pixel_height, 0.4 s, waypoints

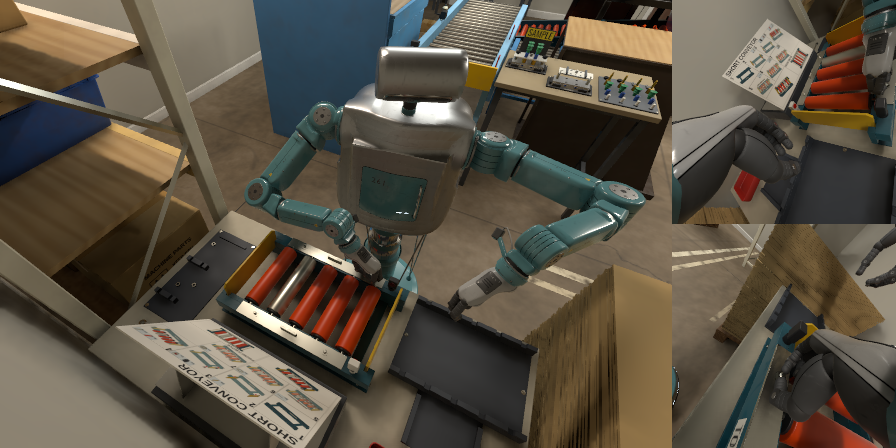R 106 869 527, 1 100 -1, 79 -1 -62, 2, tips 18 34 106, 18 58 108, 6 45 71. L 304 694 340, -1 100 0, 89 1 45, 20, tips 15 -29 125, 21 -64 125, 4 -64 125. Base. Camera 941, 1 76 65, 100 -1 0

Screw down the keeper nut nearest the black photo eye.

R366277072500500500505t496498499i504505499m500500499 L461307247t500500500i500500500m500500500 B500500500
